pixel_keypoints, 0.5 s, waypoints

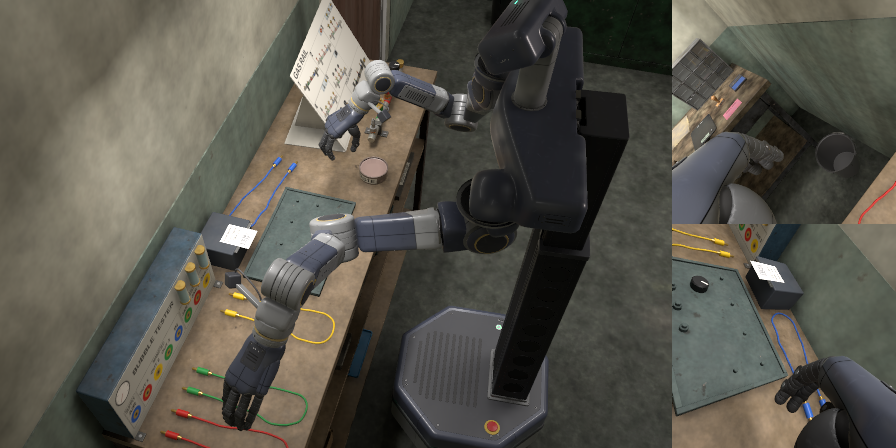R 17 -199 1829, 4 63 78, -94 29 -18, 47, tips 15 16 124, 23 78 126, 6 78 125, -10 40 66, -22 39 60. L -148 291 1171, 4 62 78, 59 -64 49, 96, tips 15 12 123, 21 -106 124, 4 -106 125, -13 -107 122, -28 -104 102. Base. Camera 1428, -3 -63 -78

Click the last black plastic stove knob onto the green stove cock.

R475420447484457455471479444t500500500i500500500m500500500r500500500l500500500 L405698500 B500500500
